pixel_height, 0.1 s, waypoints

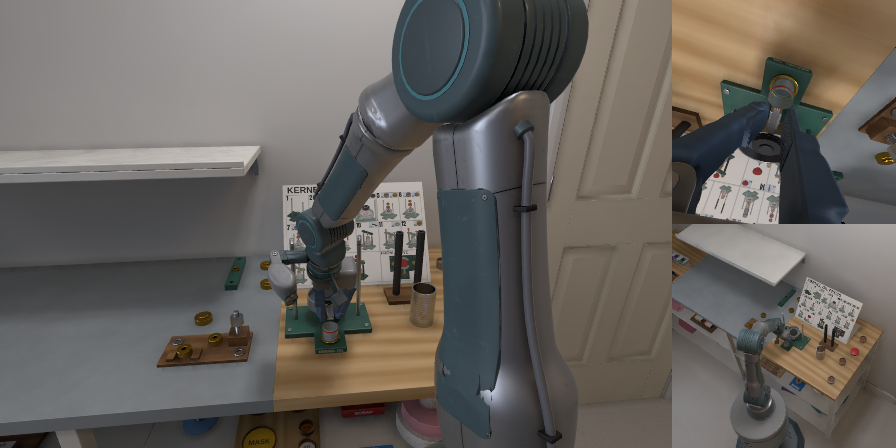R -28 440 643, -3 94 35, -100 0 -9, 20. Base. Camera 515, 0 35 94, 100 1 0

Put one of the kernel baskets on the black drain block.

R324306089499501501500 B500501500
